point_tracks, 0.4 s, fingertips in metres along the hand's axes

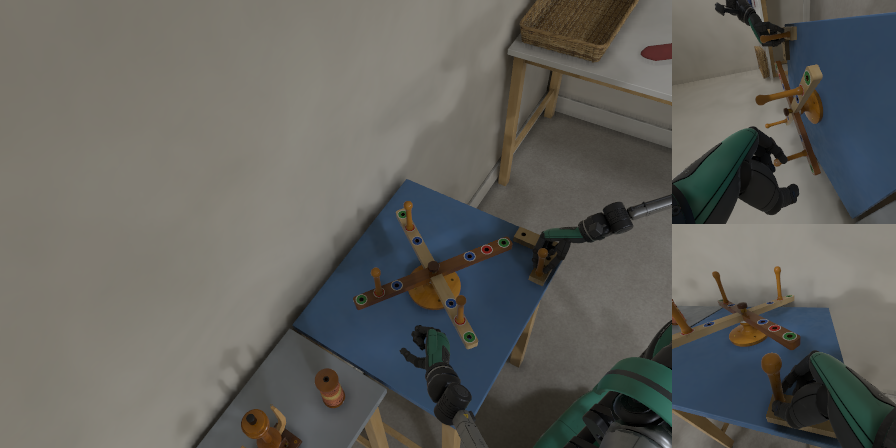R 543 110 1507, -30 88 38, -75 -46 48, 3, tips 15 34 125, 15 61 126, 6 43 74, -10 40 66, -21 39 60. L 171 271 1300, -62 -6 78, -58 71 -41, 19, tips 15 -23 124, 15 -71 126, 6 -43 74, -10 -40 66, -21 -39 59. Base. Camera 1401, -15 -58 -80
0: (561.4, 224.9, 1.462)
1: (545.0, 266.9, 1.502)
2: (537.0, 262.6, 1.513)
3 thumb: (0.015, 0.034, 0.125)
4 index: (0.015, 0.061, 0.126)
5 middle: (0.006, 0.043, 0.074)
6 ring: (-0.010, 0.040, 0.066)
7 little: (-0.021, 0.039, 0.060)
10: (451.3, 354.7, 1.206)
11: (405.5, 349.0, 1.292)
12: (414.4, 335.4, 1.308)
13 thumb: (0.015, -0.023, 0.124)
14 index: (0.015, -0.071, 0.126)
15 middle: (0.006, -0.043, 0.074)
16 ring: (-0.010, -0.040, 0.066)
17 little: (-0.021, -0.039, 0.059)
base: (0.000, 0.000, 0.000)

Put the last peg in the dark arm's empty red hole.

0: (562.9, 222.3, 1.451)
1: (545.7, 264.3, 1.492)
2: (538.7, 260.5, 1.502)
3 thumb: (0.015, 0.044, 0.122)
4 index: (0.016, 0.053, 0.124)
5 middle: (0.006, 0.043, 0.069)
6 ring: (-0.010, 0.040, 0.060)
7 little: (-0.021, 0.040, 0.055)
14 index: (0.015, -0.070, 0.126)
15 middle: (0.006, -0.043, 0.075)
17 little: (-0.021, -0.040, 0.058)
